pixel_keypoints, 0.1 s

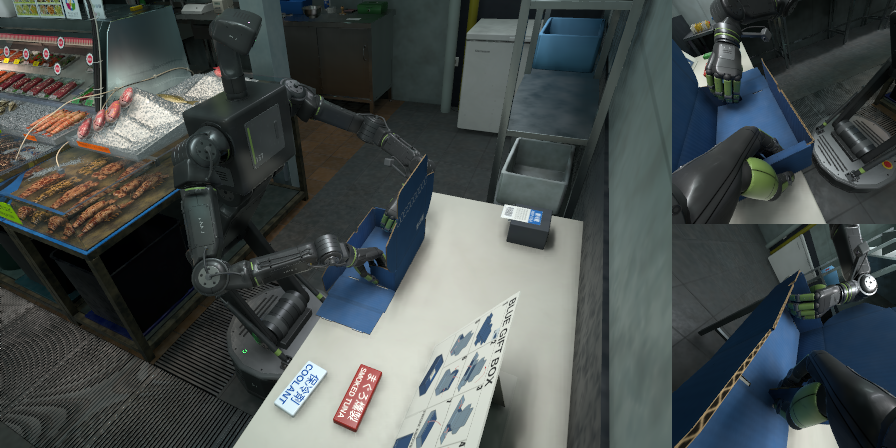R 119 158 1192, 49 79 38, 52 -61 60, 0, tips 13 37 123, 20 50 125, 5 51 124, -12 50 122, -28 50 109. L 172 -4 1387, -18 57 80, 48 -66 58, 4, tips 16 -41 123, 20 -60 124, 4 -60 124, -12 -60 121, -27 -60 109. Base. Camera 870, -7 -80 -60

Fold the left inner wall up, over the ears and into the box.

R520536504537588504540581504t503513495i500492497m499498498r501498498l501498499 L565466507551496501549499504t503469483i500513495m500506498r501503499l500501500 B500500500
